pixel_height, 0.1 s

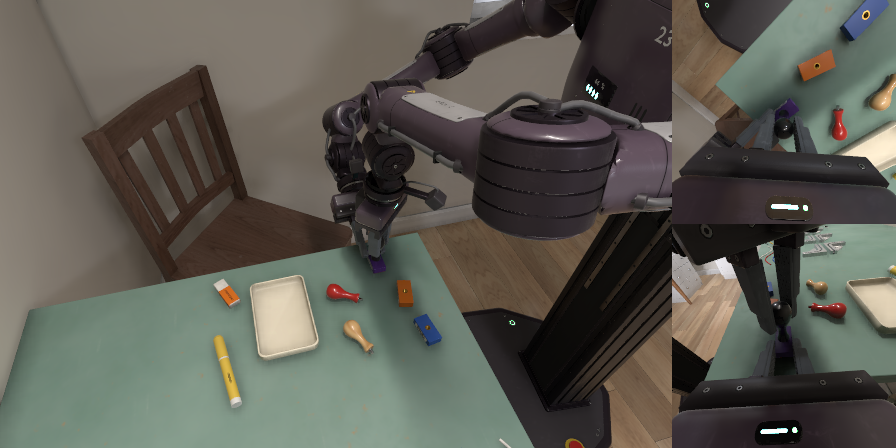R 66 625 546, 24 45 -86, -97 1 -26, 24. L 74 583 524, 0 100 0, -51 0 -86, 26. Camera 642, -1 71 70, 100 1 0

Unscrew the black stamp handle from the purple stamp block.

R371249018500500500477 L378242061501462500490
